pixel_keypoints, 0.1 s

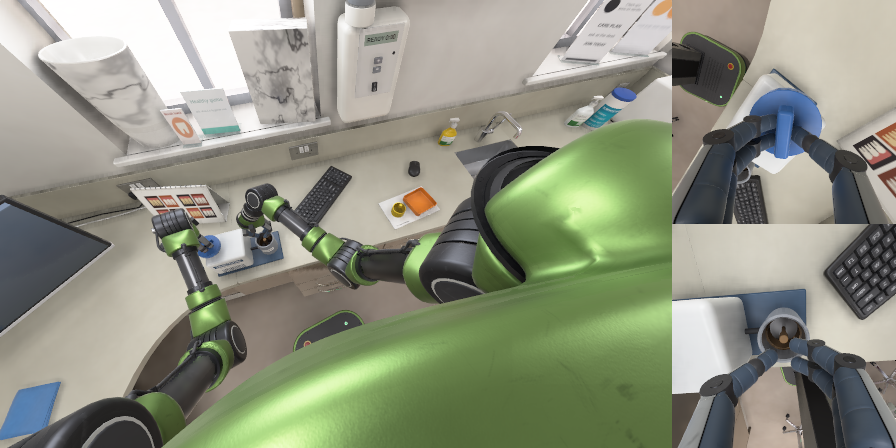R -296 39 881, 0 46 89, 95 -27 14, 13, tips 0 -16 145, 12 14 146, -12 14 146. L -482 73 820, 3 49 87, -76 -55 34, 11, tips 0 14 145, 12 -14 146, -12 -14 146. Base. Head -27 62. Camera 949, 0 -46 -89

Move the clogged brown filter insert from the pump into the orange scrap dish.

R415495517t500500500i500500500m500500500 L348505500367525498370531502t500486494i500511496m500511496 B500500500
